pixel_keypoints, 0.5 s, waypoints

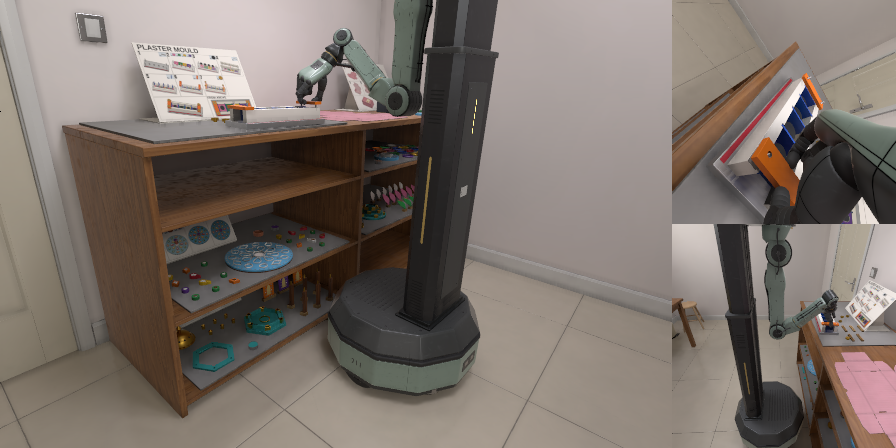R -108 -454 1467, -28 76 59, -71 25 -66, 15, tips 23 33 129, 23 79 130, 8 54 77, -13 51 69. Base. Camera 1045, 2 -94 -35

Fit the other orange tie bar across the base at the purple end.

R479274502473321499468321505t500503499i500496499m500500501r500500501 B500500500
